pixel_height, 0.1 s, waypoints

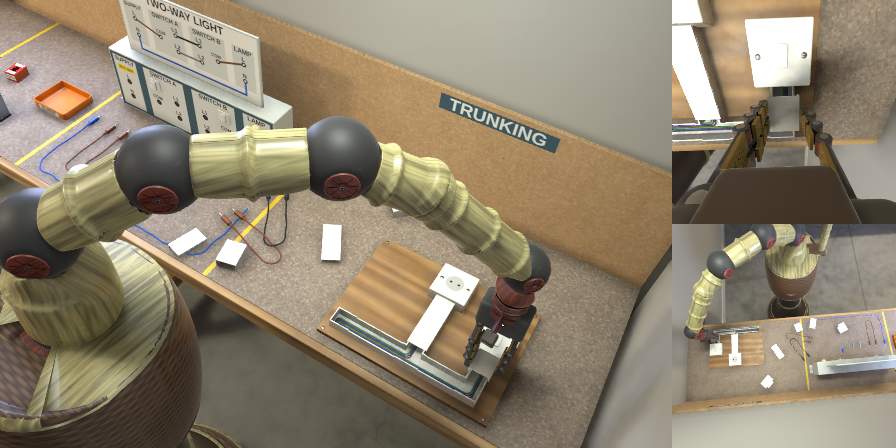R 332 1095 595, -3 100 -8, 85 -1 -53, 44. Base. Camera 1176, 2 76 65, 100 -3 0

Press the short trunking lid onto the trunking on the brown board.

R484361070500500500491 B500499500
